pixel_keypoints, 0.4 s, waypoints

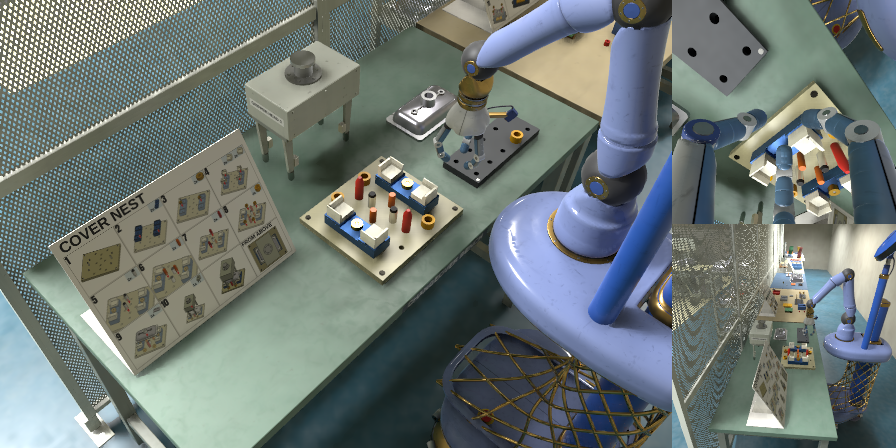R 272 -150 1455, -2 65 76, -46 67 -58, 39, tips 0 -28 146, 24 14 146, -24 14 146. Base. Camera 1146, 0 -65 -76

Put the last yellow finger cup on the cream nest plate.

R677285556675338550657356555t500501500i500500500m500500500
